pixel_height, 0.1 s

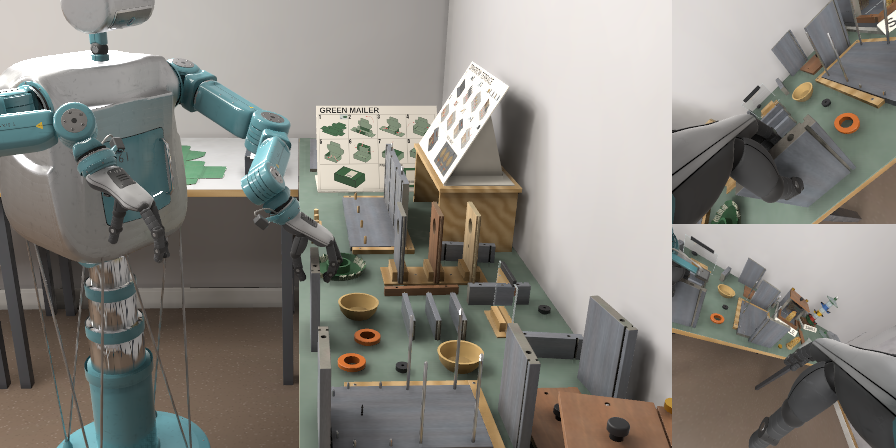R -332 486 1147, 0 100 0, 85 0 -53, 96, tips 15 -12 123, 21 106 124, 4 106 125. L -35 645 1373, 0 100 0, -100 0 -5, 35, tips 15 -22 124, 21 -72 126, 4 -72 125. Base. Camera 788, 1 36 93, 100 -2 0

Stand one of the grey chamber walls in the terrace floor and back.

R136244301 L314274143500500500491t500495500i500506500m500504500 B500500500
